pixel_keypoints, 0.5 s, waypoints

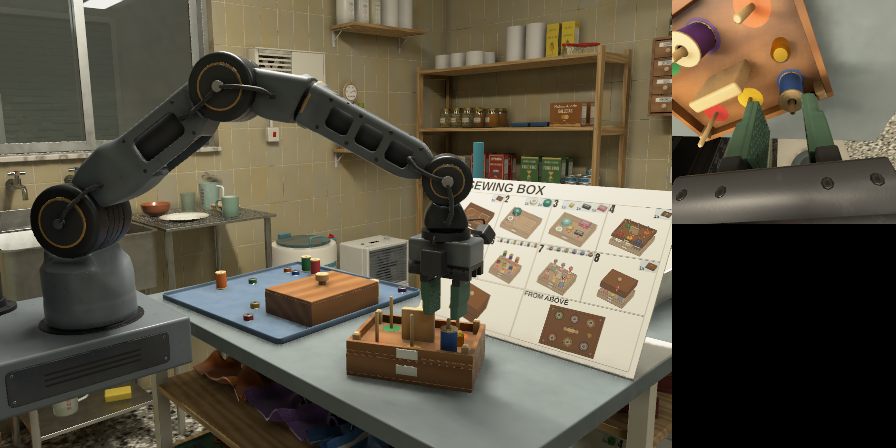R 161 121 856, 2 99 17, 81 8 -59, 32. Base. Camera 381, -2 -99 -17

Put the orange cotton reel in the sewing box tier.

R554454586538561585572568582 B500500500
